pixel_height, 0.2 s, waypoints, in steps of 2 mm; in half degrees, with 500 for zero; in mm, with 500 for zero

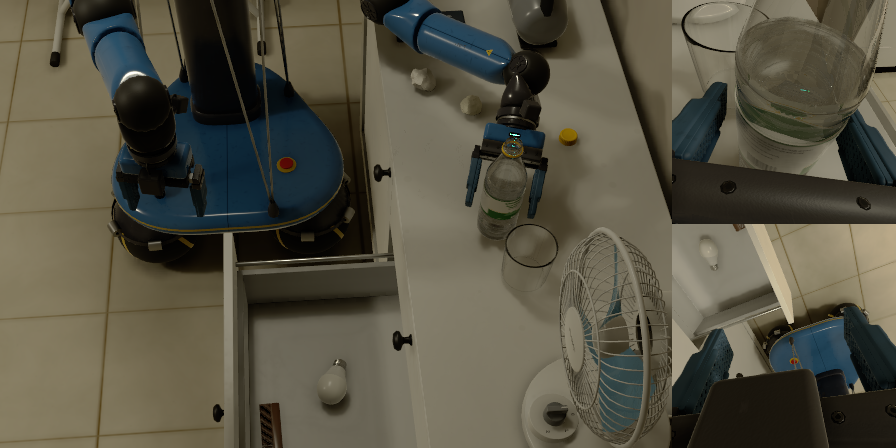R -266 1199 881, 0 100 0, -99 0 12, 94. L 252 1249 912, -22 37 -90, -97 0 24, 88. Camera 2143, -1 82 57, 100 1 0

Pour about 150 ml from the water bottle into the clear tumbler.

R166201472 L500203447500500500460
